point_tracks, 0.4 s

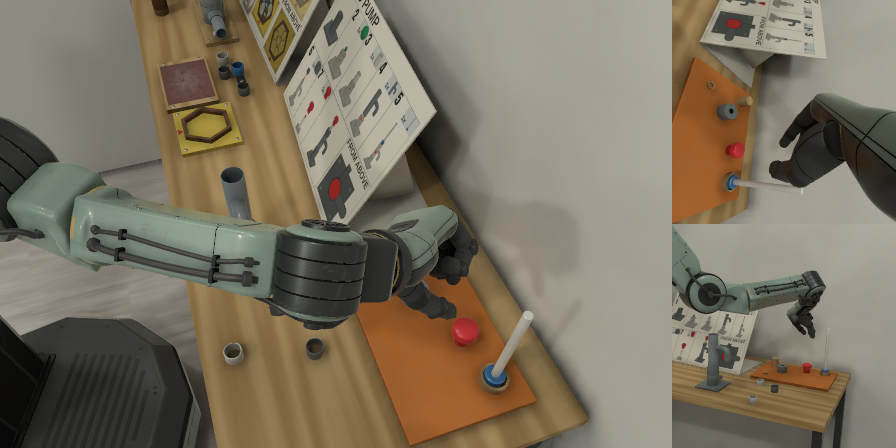R 135 79 653, 58 59 57, 25 -79 56, 14, tips 20 33 149, 21 79 150, 8 52 90, -14 48 80. Base. Camera 745, 0 -63 -78
0: (396.1, 231.3, 0.585)
1: (445.4, 301.1, 0.643)
2: (449.1, 277.2, 0.662)
3: (0.020, 0.033, 0.149)
4: (0.021, 0.079, 0.150)
5: (0.008, 0.052, 0.090)
6: (-0.014, 0.048, 0.080)
base: (0.000, 0.000, 0.000)

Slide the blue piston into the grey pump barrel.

0: (434.9, 252.8, 0.581)
1: (484.4, 324.9, 0.632)
2: (489.5, 300.5, 0.650)
4: (0.020, 0.079, 0.150)
5: (0.008, 0.052, 0.089)
6: (-0.013, 0.048, 0.079)
